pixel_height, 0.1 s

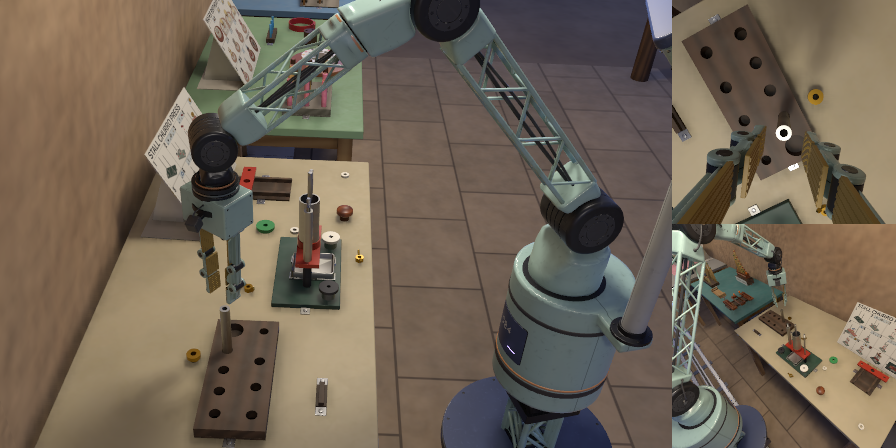R -201 970 1154, 0 100 0, -81 0 59, 44. Base. Camera 1185, 2 57 82, 100 -4 0

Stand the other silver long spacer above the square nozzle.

R222286211500500500500 B500500500
